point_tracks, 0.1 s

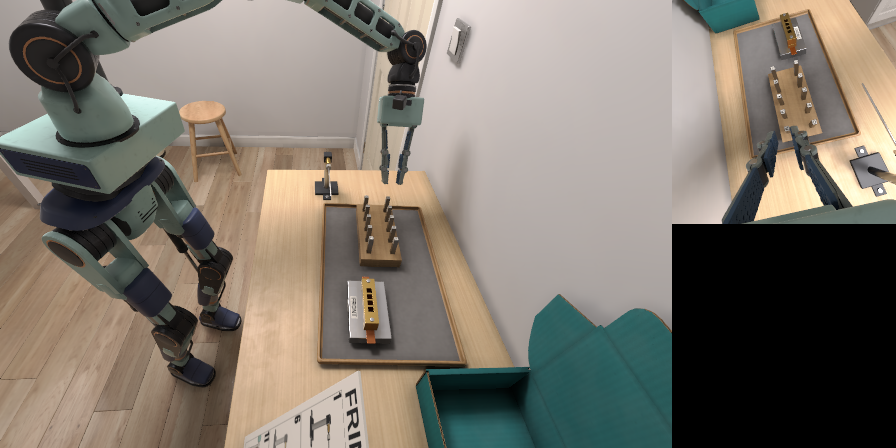R 143 -122 774, -5 95 32, -100 -3 -6, 24. Base. Camera 586, 6 -71 -71
0: (397.2, 124.3, 0.736)
1: (400.5, 174.7, 0.775)
2: (383.0, 174.0, 0.773)
base: (0.000, 0.000, 0.000)

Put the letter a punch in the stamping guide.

0: (396.5, 126.1, 0.738)
1: (399.9, 176.3, 0.777)
2: (382.5, 175.6, 0.775)
